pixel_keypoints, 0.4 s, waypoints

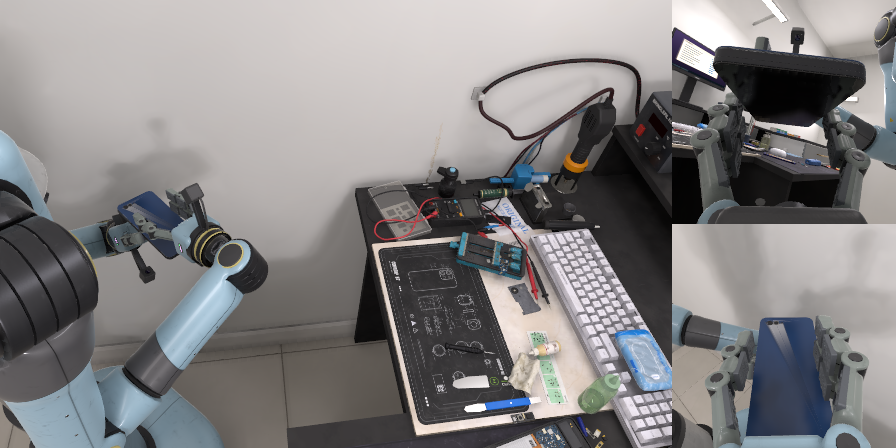R -317 -25 950, -75 -39 54, 66 -48 57, 57. L -324 8 990, 69 -9 -71, -63 40 -67, 71. Camera 1656, 5 -63 -77

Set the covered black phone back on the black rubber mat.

R362505476302505491350461501 L297513500307517505341492495
